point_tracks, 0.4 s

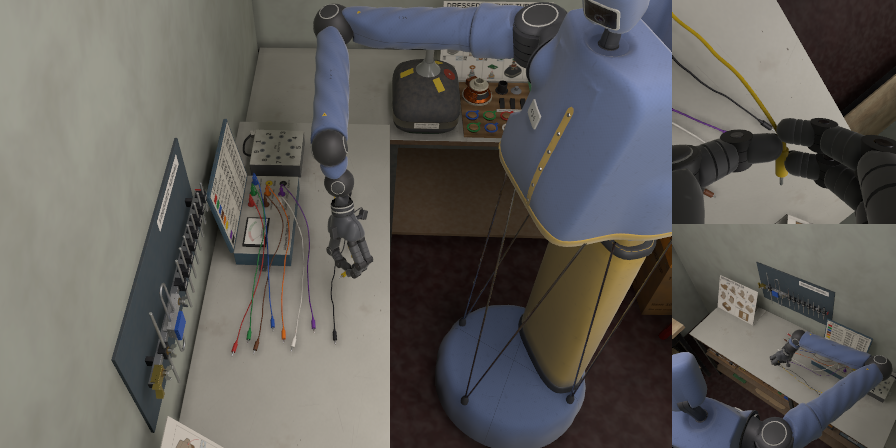R 40 129 1867, 12 89 44, 68 24 -69, 0, tips 0 -13 158, 15 3 160, -15 12 161. Base. Camera 2503, -2 -64 -77
0: (344.7, 231.3, 1.815)
1: (347.3, 269.6, 1.874)
2: (352.4, 271.7, 1.860)
3: (0.000, -0.013, 0.158)
4: (0.015, 0.003, 0.160)
5: (-0.015, 0.012, 0.161)
base: (0.000, 0.000, 0.000)

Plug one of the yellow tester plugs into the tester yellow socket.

0: (340.6, 219.0, 1.791)
1: (345.2, 262.7, 1.825)
2: (347.4, 264.3, 1.806)
3: (0.000, 0.007, 0.144)
4: (0.015, -0.012, 0.149)
5: (-0.015, -0.007, 0.150)
